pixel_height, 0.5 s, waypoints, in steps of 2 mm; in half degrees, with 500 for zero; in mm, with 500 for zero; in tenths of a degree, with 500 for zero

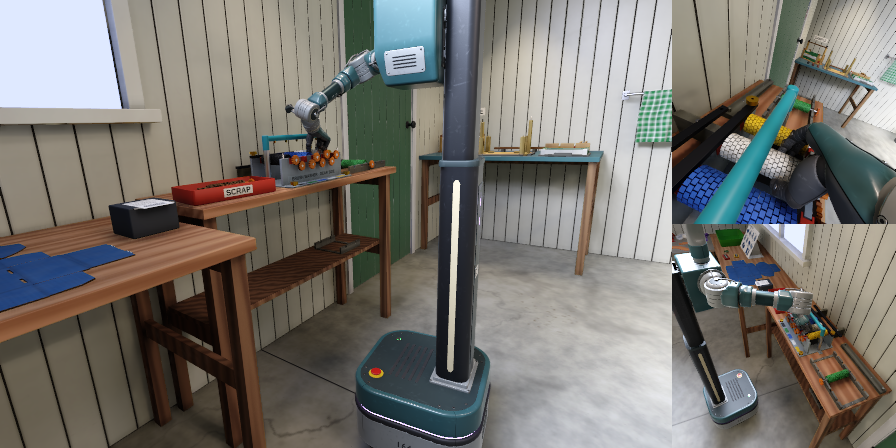R -97 97 1532, -24 92 30, 59 -10 80, 33, tips 15 24 124, 23 72 125, 5 71 125, -10 43 56, -22 41 51. Base. Camera 1015, -1 25 97, 100 4 0

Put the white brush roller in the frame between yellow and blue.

R312154458501500502485t504534487i498481495m500484494r500500500l500500500 B500500500
